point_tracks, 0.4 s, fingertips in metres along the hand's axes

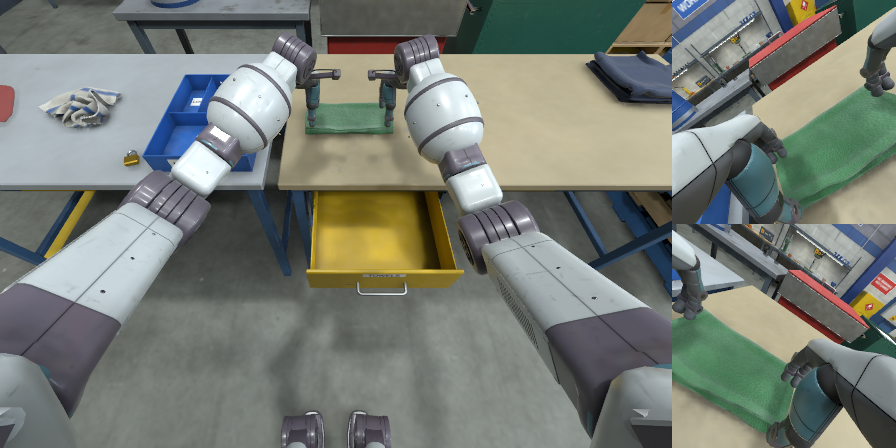R 163 -364 879, 0 53 85, -1 -85 53, 72, tips 21 12 153, 30 104 155, 6 105 155. L -75 -365 878, 0 53 85, -1 85 -53, 71, tips 21 -12 153, 30 -104 155, 6 -104 155. Base. Head 0 58. Camera 1439, 0 -53 -85
0: (392.0, 73.8, 0.777)
1: (386.9, 119.8, 0.855)
2: (384.0, 101.9, 0.904)
3 thumb: (0.021, 0.012, 0.153)
4 index: (0.030, 0.104, 0.155)
5 middle: (0.006, 0.105, 0.155)
10: (308.8, 73.4, 0.776)
11: (311.1, 119.5, 0.854)
12: (312.6, 101.8, 0.902)
13 thumb: (0.021, -0.012, 0.153)
14 index: (0.030, -0.104, 0.155)
15 middle: (0.006, -0.104, 0.155)
base: (0.000, 0.000, 0.000)
head: (0.001, 1.013)

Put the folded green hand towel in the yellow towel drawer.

0: (391.4, 71.2, 0.796)
1: (386.5, 116.5, 0.873)
2: (383.7, 99.2, 0.922)
10: (310.2, 70.4, 0.793)
11: (312.5, 115.9, 0.870)
12: (313.6, 98.7, 0.919)
13 thumb: (0.022, -0.012, 0.153)
head: (0.003, 1.014)
